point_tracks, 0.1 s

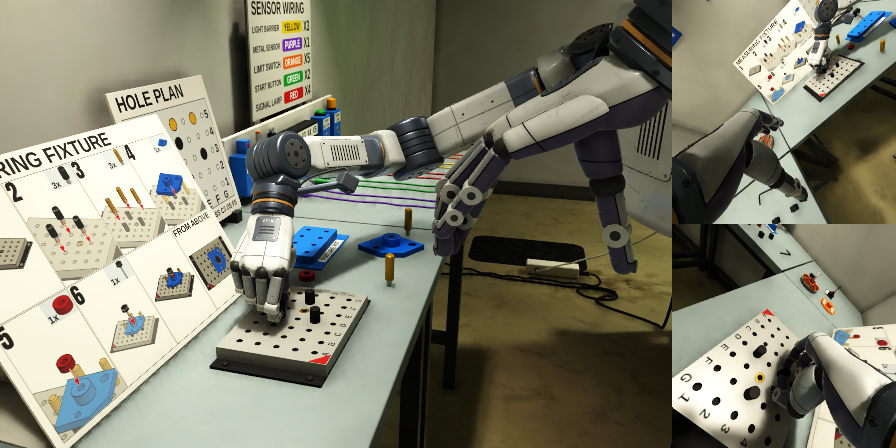R -79 126 838, 1 95 30, -13 30 -94, 3, tips 19 33 106, 19 58 108, 7 46 63, -10 43 56, -22 42 51. L 144 15 447, 0 94 33, 91 14 -40, 96, tips 15 12 123, 21 -106 124, 4 -106 125, -13 -107 122, -28 -104 102. Base. Camera 415, -1 -94 -33
0: (273.4, 232.1, 0.801)
1: (278.4, 312.2, 0.849)
2: (274.7, 319.8, 0.827)
3: (0.019, 0.033, 0.106)
4: (0.019, 0.058, 0.108)
5: (0.007, 0.046, 0.063)
6: (-0.010, 0.043, 0.056)
7: (-0.022, 0.042, 0.051)
10: (552.9, 74.0, 0.407)
11: (621.4, 256.2, 0.424)
12: (455.4, 231.8, 0.471)
13: (0.015, 0.012, 0.123)
14: (0.021, -0.106, 0.124)
15: (0.004, -0.106, 0.125)
16: (-0.013, -0.107, 0.122)
17: (-0.028, -0.104, 0.102)
base: (0.000, 0.000, 0.000)

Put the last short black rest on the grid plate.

0: (273.5, 232.4, 0.802)
1: (278.4, 312.7, 0.848)
2: (274.8, 319.9, 0.828)
3: (0.018, 0.033, 0.106)
4: (0.019, 0.058, 0.109)
5: (0.007, 0.045, 0.064)
6: (-0.011, 0.043, 0.056)
10: (552.8, 73.9, 0.407)
11: (621.3, 256.2, 0.424)
12: (455.3, 231.8, 0.471)
